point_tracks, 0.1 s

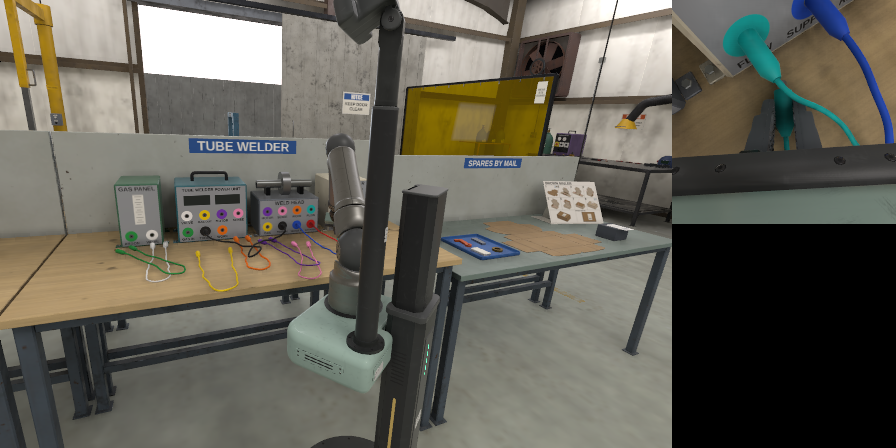R 11 37 1693, 3 56 83, 99 8 -9, 17. Base. Camera 530, 5 -96 -28
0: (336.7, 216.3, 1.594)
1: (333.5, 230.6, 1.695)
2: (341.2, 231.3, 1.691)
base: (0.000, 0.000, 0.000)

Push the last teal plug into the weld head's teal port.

0: (336.7, 216.4, 1.594)
1: (335.1, 230.9, 1.695)
2: (339.4, 231.3, 1.693)
